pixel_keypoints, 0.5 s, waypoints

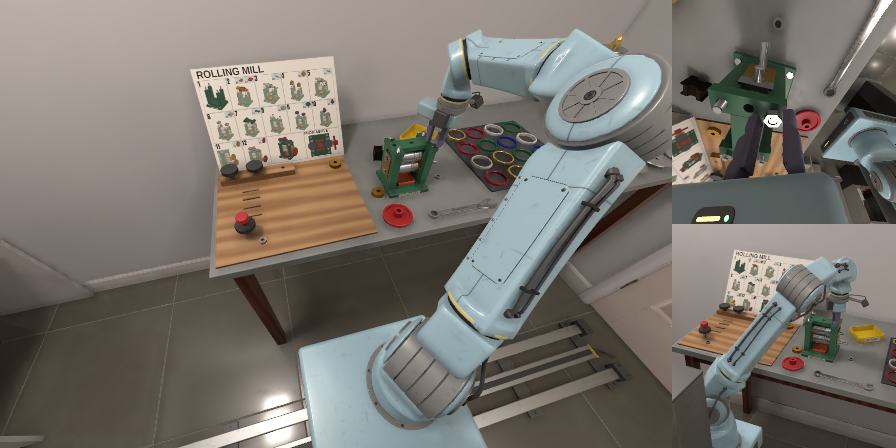R 273 -220 683, 0 62 78, 66 58 -46, 25. Base. Camera 557, 0 -63 -78

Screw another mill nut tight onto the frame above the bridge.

R616305506596372494603376515
